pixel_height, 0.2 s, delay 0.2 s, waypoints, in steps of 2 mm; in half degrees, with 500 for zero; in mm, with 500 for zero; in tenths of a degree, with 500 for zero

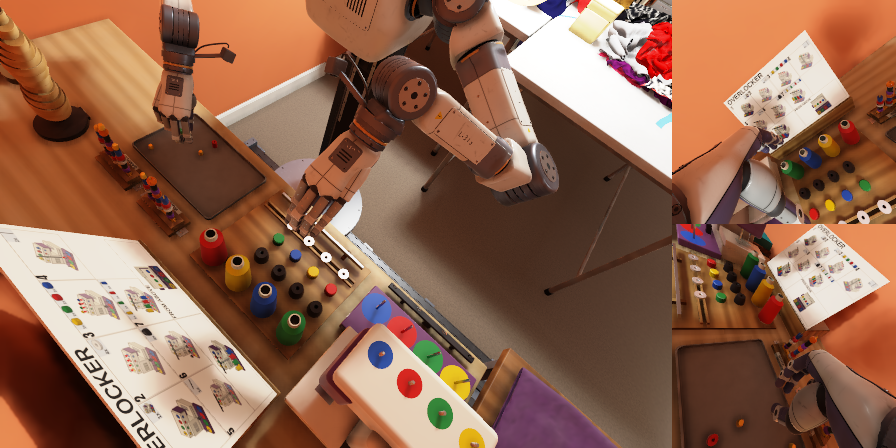R -215 669 601, 0 100 0, -4 0 -100, 20, tips 15 29 124, 24 65 125, 6 65 125, -10 40 66, -22 39 60. L 76 477 321, 0 100 0, 67 0 75, 96, tips 15 12 123, 21 -106 124, 4 -106 125, -13 -107 122, -28 -104 102. Base. Camera 1550, 19 85 50, 98 -22 0

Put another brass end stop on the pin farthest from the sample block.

R198139409501500500501t500499500i500499500m500501500r500500500l500500500 L316200537500500500500 B500500500
